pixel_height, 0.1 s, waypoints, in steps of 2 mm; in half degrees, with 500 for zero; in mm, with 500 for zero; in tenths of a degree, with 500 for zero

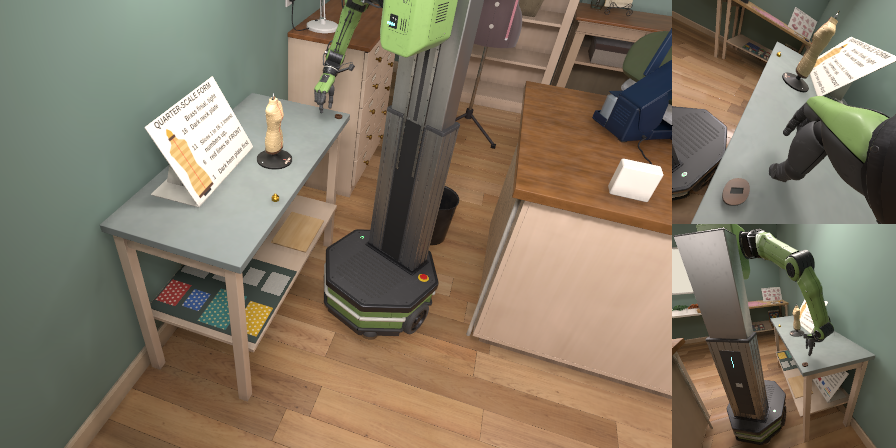R 18 970 1950, 6 99 -14, -51 -9 -85, 34, tips 15 13 124, 15 81 125, 6 44 74, -10 40 66. Base. Camera 1811, 4 64 77, 100 -6 0

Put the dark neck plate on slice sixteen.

R325107420501500499501t500499500i500501500m500500500r500500500 B500500494
